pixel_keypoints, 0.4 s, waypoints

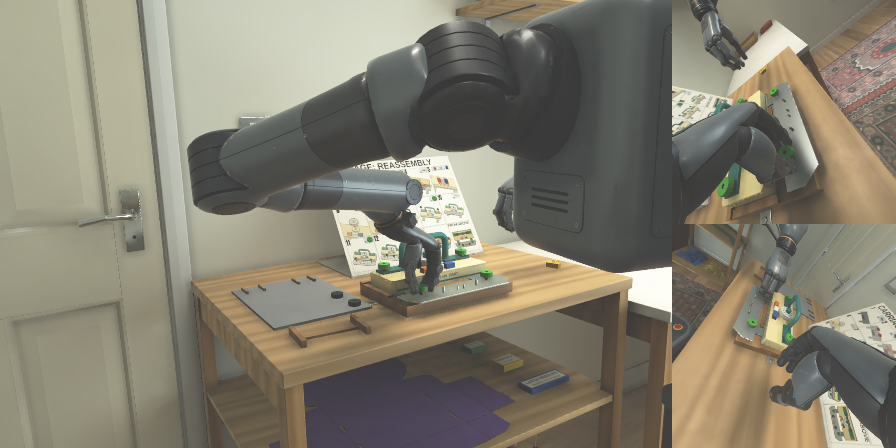R 423 0 1193, 4 98 18, -99 7 -15, 31, tips 17 23 124, 26 70 125, 6 71 125, -13 40 66. L 167 119 1013, 4 98 19, -80 14 -58, 19, tips 16 -28 124, 25 -63 125, 6 -63 124, -14 -43 56. Base. Camera 356, -4 -98 -18

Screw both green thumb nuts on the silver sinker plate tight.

R674430475681507483668512468t500500500i500499500m500500500r500500499 L583499500580591505589587496t501489497i500506498m500504499r500500500 B500500500
